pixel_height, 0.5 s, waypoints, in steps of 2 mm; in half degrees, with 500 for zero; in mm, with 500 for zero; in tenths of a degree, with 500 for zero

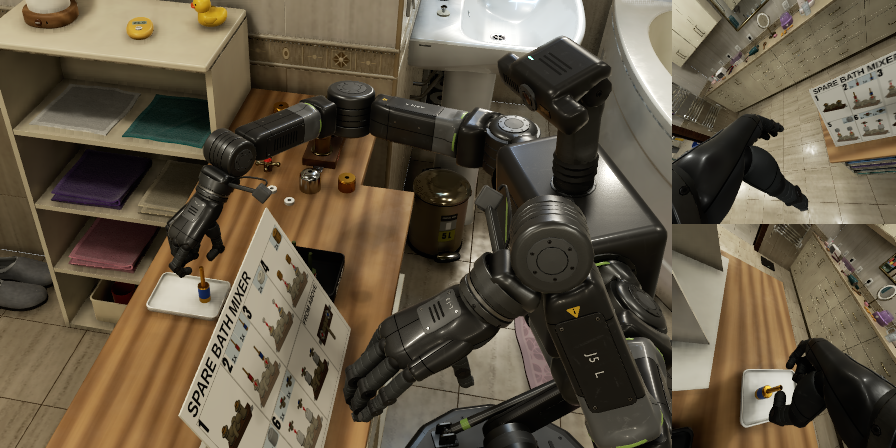R -229 944 1012, 0 100 0, -67 0 -74, 22, tips 17 21 106, 17 73 107, 7 43 74, -10 40 66, -21 39 59. L 91 624 497, 0 100 0, 99 0 16, 96, tips 15 12 123, 21 -106 124, 4 -106 125, -13 -107 122, -28 -104 102. Base. Camera 1838, 1 64 77, 100 -2 0

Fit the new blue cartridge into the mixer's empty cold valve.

R201289414500500500493t501506501i501494500m500500501r500500501l500499500 L410383607500500500500 B500500500
